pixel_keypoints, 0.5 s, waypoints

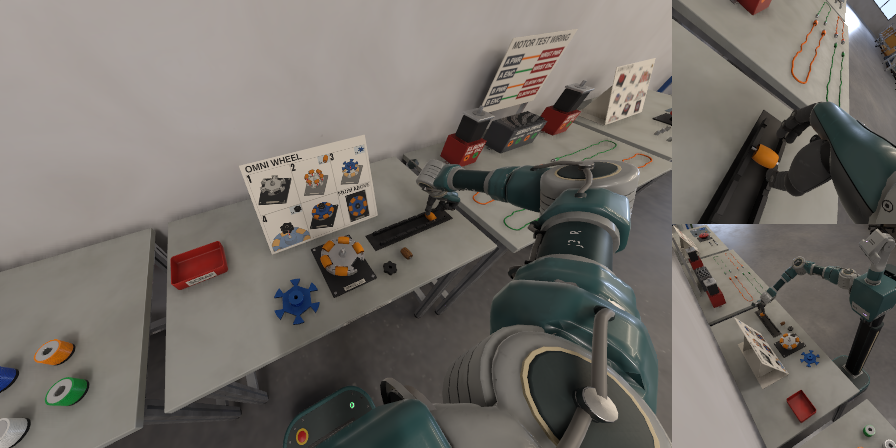R 361 -53 815, 1 65 76, 90 -34 28, 44, tips 15 17 124, 24 76 126, 6 76 125, -10 40 66, -21 39 59. Base. Head -26 49. Camera 648, 0 -65 -76

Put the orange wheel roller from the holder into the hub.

R607442520590484519601477516t500503500i500496499m500498500r500500500l500500499 B500500500 E501500
